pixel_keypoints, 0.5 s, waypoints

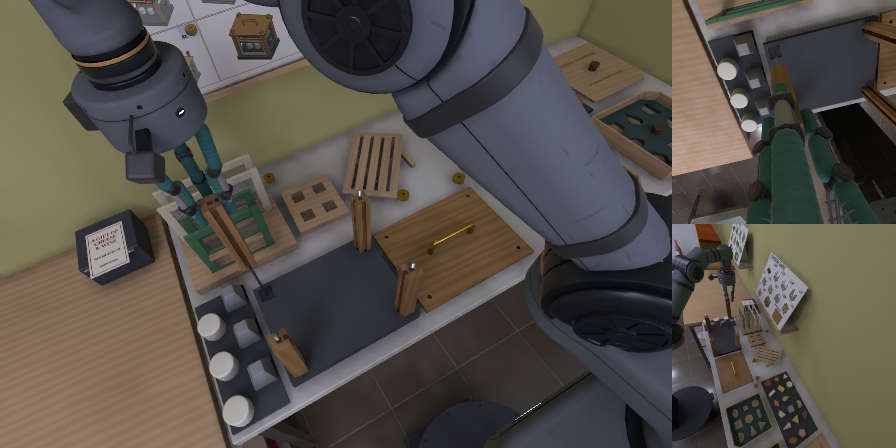R -166 -25 480, 10 57 82, 54 -72 43, 29. Base. Camera 670, -9 -56 -82

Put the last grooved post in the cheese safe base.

R368450683394531664402517635 B499500500
